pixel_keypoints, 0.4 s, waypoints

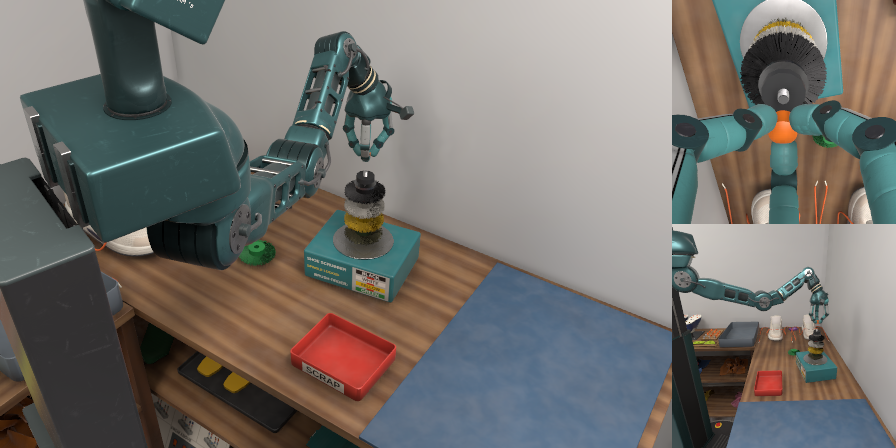R 64 -151 1434, -1 80 60, -92 23 -31, 12, tips 0 -14 152, 11 7 152, -14 8 153. Base. Camera 1839, 0 -80 -60

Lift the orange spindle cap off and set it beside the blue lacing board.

R559334468560412468551415471t500519489i476487482m527484481 B500500500
